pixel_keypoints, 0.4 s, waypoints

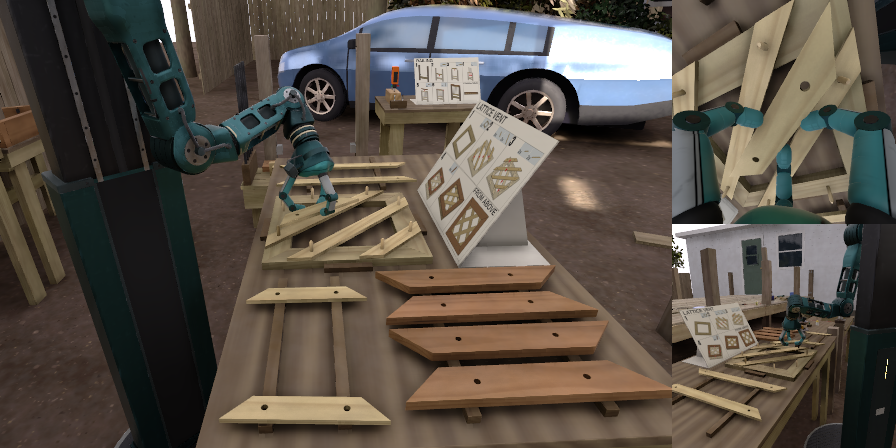R -47 -26 946, 7 93 35, -61 -24 75, 43, tips 0 -34 137, 24 14 135, -24 14 135. Base. Camera 1321, -1 -90 -45

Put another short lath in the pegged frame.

R457378638470449638457447619t500508496i495497498m505497498 B500500500
